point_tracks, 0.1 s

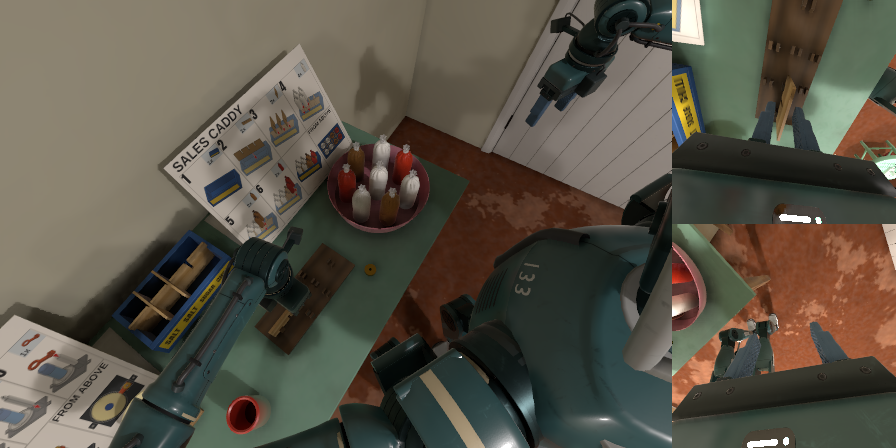R 437 -232 684, 4 44 90, 87 -46 18, 70. L -97 148 663, 5 44 89, 81 50 -29, 25. Base. Camera 762, -5 -44 -89
0: (582.8, 59.3, 0.577)
1: (529.8, 119.3, 0.676)
2: (562.7, 102.0, 0.693)
10: (273.8, 279.5, 0.555)
11: (295.2, 303.6, 0.656)
12: (277.8, 290.7, 0.669)
base: (0.000, 0.000, 0.000)

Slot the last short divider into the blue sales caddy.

0: (582.8, 59.2, 0.577)
1: (529.8, 119.2, 0.676)
2: (562.6, 101.9, 0.693)
10: (275.0, 279.8, 0.556)
11: (296.4, 303.9, 0.656)
12: (279.3, 290.7, 0.670)
